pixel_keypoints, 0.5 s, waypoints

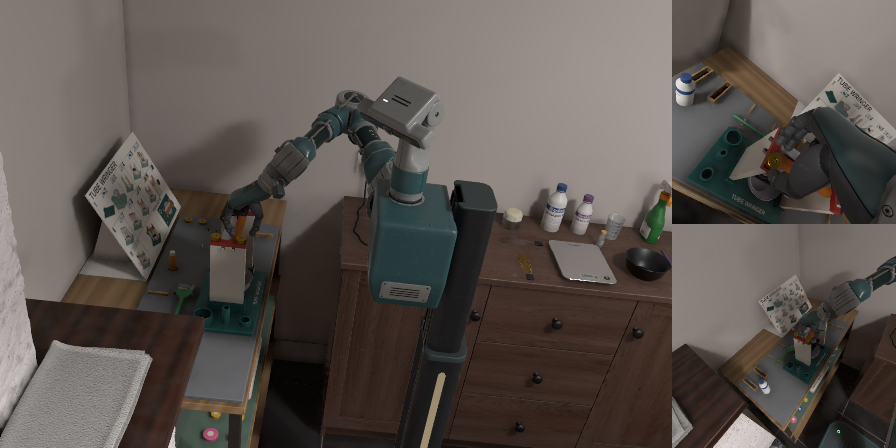R -234 16 1675, -11 85 52, -99 -10 -6, 33, tips 15 23 124, 24 71 126, 6 71 126, -10 41 66, -21 40 59. Base. Camera 1194, 10 -85 -52

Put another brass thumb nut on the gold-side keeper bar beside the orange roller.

R394424524406491516384485523t500499501i500501500m500501500r500499501l500499500 B500500500
